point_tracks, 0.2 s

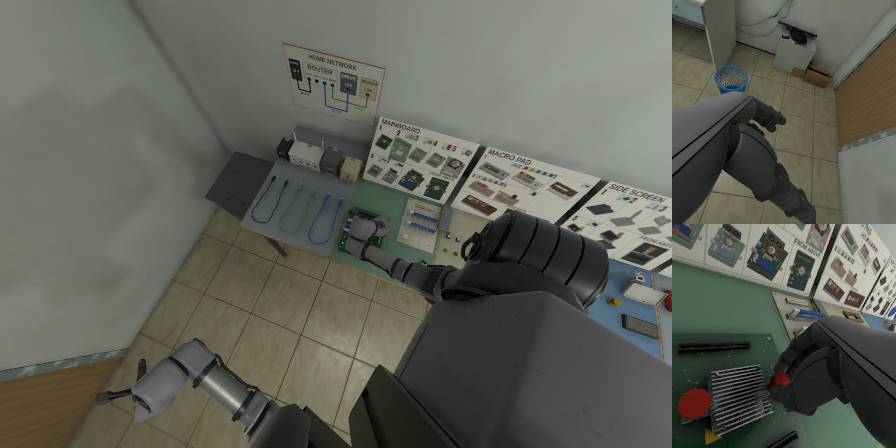R 173 25 979, 0 36 93, 90 -41 16, 13, tips 15 33 124, 22 61 125, 5 61 125, -12 42 56, -28 39 51. L -513 428 594, -70 -5 71, 2 -100 -5, 96, tips 15 12 123, 26 -105 124, 5 -106 125, -16 -106 122, -40 -102 103. Base. Camera 991, 0 -36 -93
0: (379.8, 218.4, 0.867)
1: (371.4, 230.3, 0.976)
2: (377.9, 227.2, 0.981)
3: (0.015, 0.033, 0.124)
4: (0.022, 0.061, 0.125)
5: (0.005, 0.061, 0.125)
6: (-0.012, 0.042, 0.056)
7: (-0.028, 0.039, 0.051)
10: (146.5, 413.6, 0.509)
11: (141.3, 363.0, 0.591)
12: (142.3, 405.2, 0.597)
13: (0.015, 0.012, 0.123)
14: (0.026, -0.105, 0.124)
15: (0.005, -0.106, 0.125)
16: (-0.016, -0.106, 0.122)
17: (-0.040, -0.102, 0.103)
base: (0.000, 0.000, 0.000)

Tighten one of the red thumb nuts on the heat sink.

0: (380.1, 217.9, 0.866)
1: (372.6, 228.5, 0.978)
2: (377.2, 228.5, 0.978)
3: (0.020, 0.066, 0.108)
4: (0.021, 0.043, 0.118)
5: (0.005, 0.045, 0.117)
7: (-0.027, 0.039, 0.051)
10: (146.9, 413.3, 0.510)
11: (141.7, 362.7, 0.592)
12: (142.7, 404.8, 0.598)
